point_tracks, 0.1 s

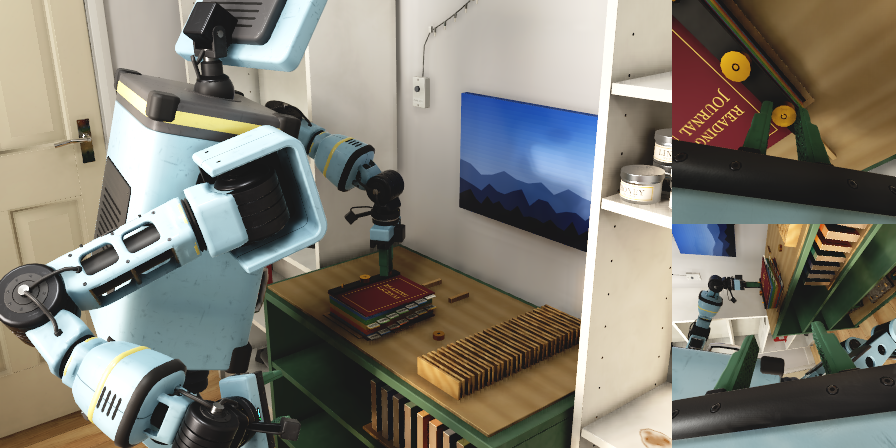R -90 269 1140, 37 -2 93, 18 98 -6, 60. L 123 108 1806, 4 94 34, 33 -34 88, 26. Base. Camera 817, -4 -94 -34
0: (238.1, 417.5, 1.029)
1: (271.8, 371.6, 1.142)
2: (281.1, 423.1, 1.138)
10: (384.7, 221.2, 1.765)
11: (387.8, 263.7, 1.826)
12: (382.7, 271.0, 1.786)
base: (0.000, 0.000, 0.000)

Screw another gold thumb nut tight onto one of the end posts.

0: (238.1, 417.8, 1.028)
1: (271.8, 371.8, 1.142)
2: (281.1, 423.4, 1.138)
10: (384.6, 221.1, 1.763)
11: (384.9, 262.7, 1.832)
12: (386.2, 272.2, 1.777)
